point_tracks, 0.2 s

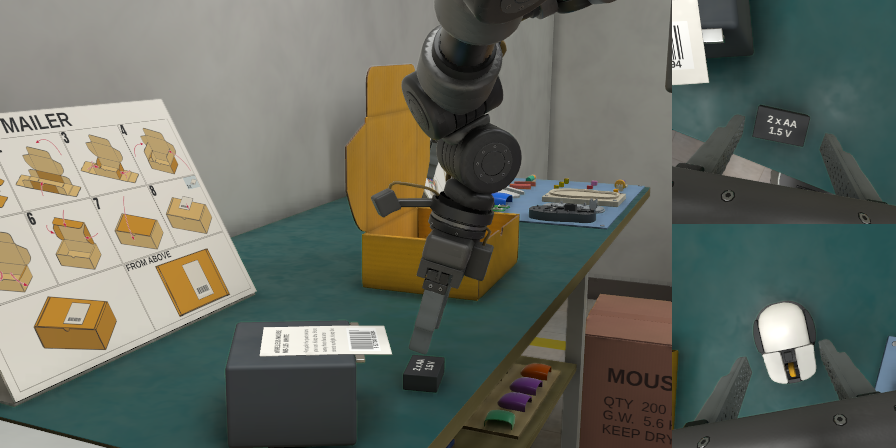R 192 -112 1763, -25 94 22, 7 -21 98, 70. L 104 119 973, -24 94 26, 26 -20 95, 77. Base. Camera 379, -1 -98 -20
0: (444.0, 112.4, 1.737)
1: (428.7, 172.0, 1.720)
2: (427.2, 165.8, 1.807)
10: (454.7, 229.5, 0.942)
11: (432.2, 314.8, 1.019)
12: (418.8, 341.7, 0.927)
base: (0.000, 0.000, 0.000)

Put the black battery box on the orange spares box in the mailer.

0: (443.8, 112.6, 1.737)
1: (428.5, 172.2, 1.720)
2: (427.1, 165.9, 1.807)
10: (454.2, 259.9, 0.948)
11: (431.8, 342.1, 1.025)
12: (418.4, 371.8, 0.933)
